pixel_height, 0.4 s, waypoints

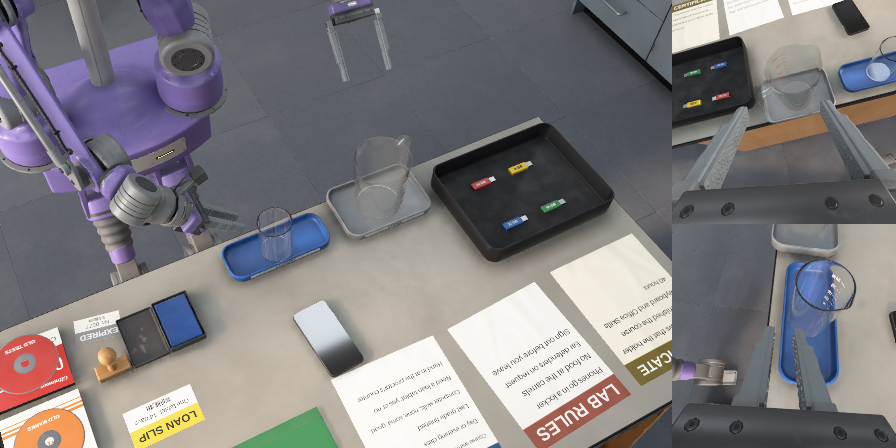R -173 1215 884, 63 70 33, 47 0 -88, 20. L 84 1040 1135, 28 70 -65, -94 7 -33, 80. Camera 1302, 2 81 59, 100 -2 0

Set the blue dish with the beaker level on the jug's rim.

R245237019501500501500 L366069262
